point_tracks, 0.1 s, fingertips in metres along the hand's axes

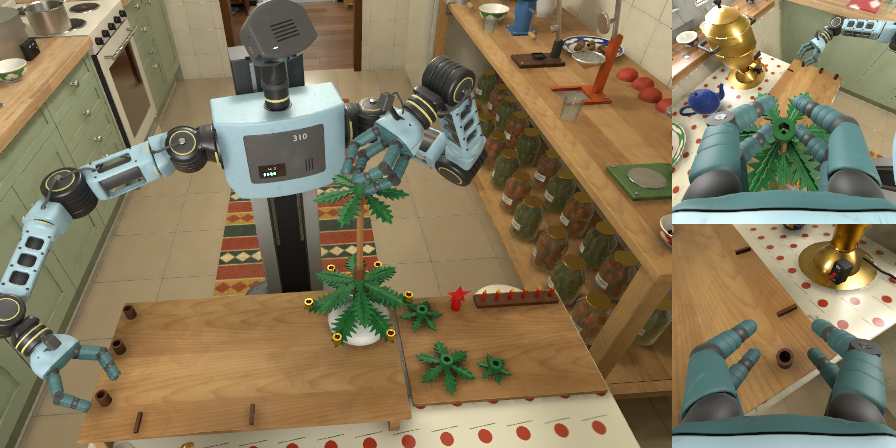R -460 318 892, 75 65 10, -44 61 -65, 56, tips 19 -36 131, 19 37 131, -19 36 131, -19 -36 131. L 40 -79 791, -68 73 5, -55 -55 63, 17, tips 19 17 131, 19 -17 131, -19 -18 131, -19 18 131. Base. Camera 948, -2 -74 -67
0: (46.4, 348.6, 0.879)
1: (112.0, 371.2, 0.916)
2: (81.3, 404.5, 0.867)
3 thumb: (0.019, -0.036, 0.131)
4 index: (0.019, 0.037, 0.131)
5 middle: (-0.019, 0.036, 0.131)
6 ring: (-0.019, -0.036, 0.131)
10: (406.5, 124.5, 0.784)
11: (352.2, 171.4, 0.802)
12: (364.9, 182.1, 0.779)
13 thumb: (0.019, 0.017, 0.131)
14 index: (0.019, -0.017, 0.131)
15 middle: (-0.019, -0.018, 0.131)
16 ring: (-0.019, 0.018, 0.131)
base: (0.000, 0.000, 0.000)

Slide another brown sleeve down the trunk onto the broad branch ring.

0: (50.0, 354.5, 0.890)
1: (110.9, 380.7, 0.921)
2: (88.4, 405.4, 0.884)
3 thumb: (0.019, -0.024, 0.131)
4 index: (0.019, 0.025, 0.131)
5 middle: (-0.019, 0.024, 0.131)
6 ring: (-0.019, -0.024, 0.131)
10: (404.6, 136.8, 0.799)
11: (350.9, 182.2, 0.817)
12: (363.4, 193.2, 0.793)
15 middle: (-0.019, -0.001, 0.125)
16 ring: (-0.019, 0.002, 0.125)
